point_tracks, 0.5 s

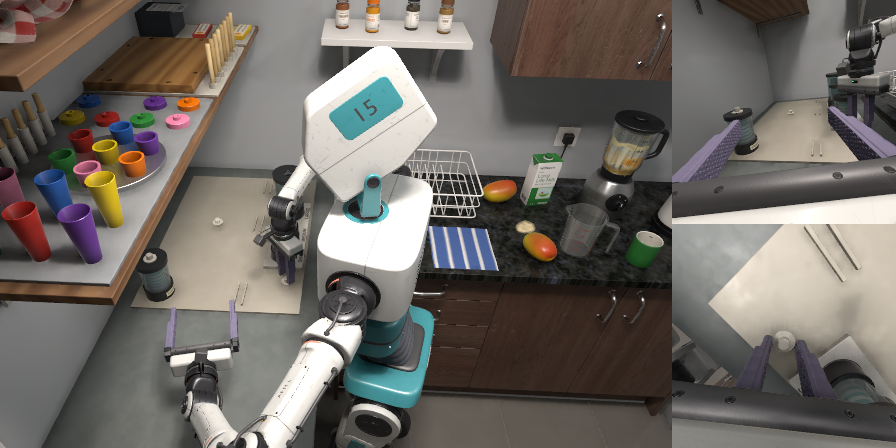R -152 157 1472, -1 77 63, -61 -51 61, 36. L -325 211 1176, -19 -63 75, 98 -11 15, 128. Base. Camera 1105, 1 -77 -64
0: (283.3, 245.1, 1.395)
1: (290.7, 279.4, 1.455)
2: (280.6, 269.0, 1.489)
10: (201.3, 349.7, 1.085)
11: (233.0, 305.2, 1.187)
12: (171.2, 313.3, 1.164)
base: (0.000, 0.000, 0.000)

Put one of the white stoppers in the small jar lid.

0: (283.7, 247.8, 1.402)
1: (288.4, 279.6, 1.468)
2: (283.0, 273.6, 1.488)
10: (201.3, 349.8, 1.085)
11: (233.0, 305.2, 1.187)
12: (171.2, 313.3, 1.164)
